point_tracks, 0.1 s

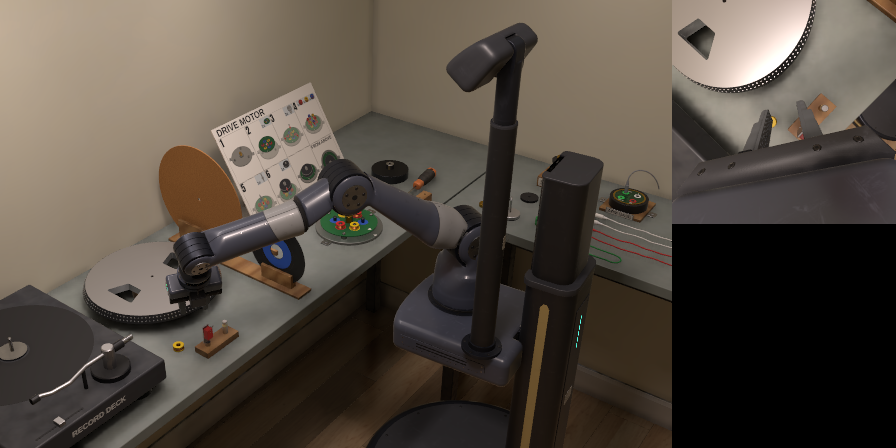R -313 180 1958, -14 54 83, 94 -19 28, 38. Base. Camera 1261, 0 -86 -51
0: (193.0, 278.1, 1.858)
1: (179.6, 307.7, 1.950)
2: (205.6, 302.2, 1.966)
base: (0.000, 0.000, 0.000)

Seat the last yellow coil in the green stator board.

0: (179.2, 289.9, 1.851)
1: (166.2, 319.4, 1.942)
2: (192.4, 313.9, 1.958)
